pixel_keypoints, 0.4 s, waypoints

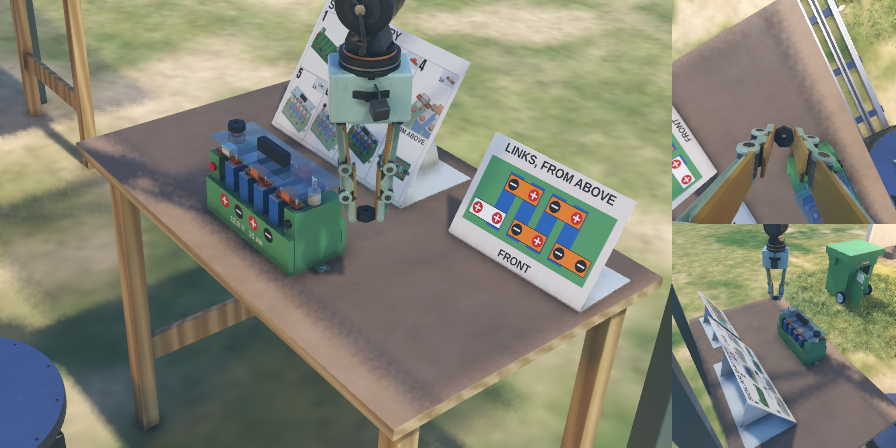R 47 -31 1527, -1 84 55, -100 2 -4, 29. Base. Camera 1787, 3 -83 -55

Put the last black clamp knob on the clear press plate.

R497316519501414521490418517 B500500500
